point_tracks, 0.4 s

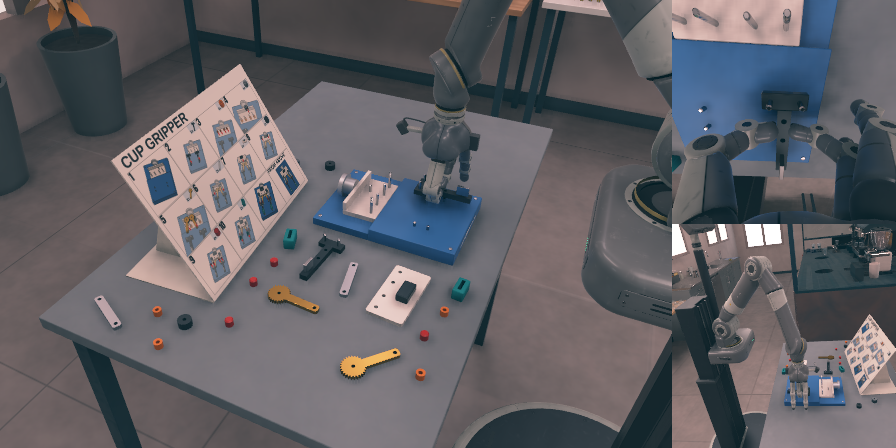R 219 -68 1230, 0 79 62, 43 -56 71, 11, tips 0 -19 157, 30 95 176, 0 15 160, -30 95 177. Base. Camera 750, 0 -79 -61
0: (444.6, 141.9, 1.157)
1: (435.7, 195.0, 1.219)
2: (440.2, 187.4, 1.242)
3: (0.000, -0.019, 0.157)
4: (0.030, 0.095, 0.176)
5: (0.000, 0.015, 0.160)
6: (-0.030, 0.095, 0.177)
base: (0.000, 0.000, 0.000)

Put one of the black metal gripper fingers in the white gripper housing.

0: (443.9, 143.9, 1.158)
1: (435.9, 195.4, 1.225)
2: (438.7, 190.5, 1.239)
3: (0.000, -0.015, 0.156)
5: (0.000, 0.009, 0.157)
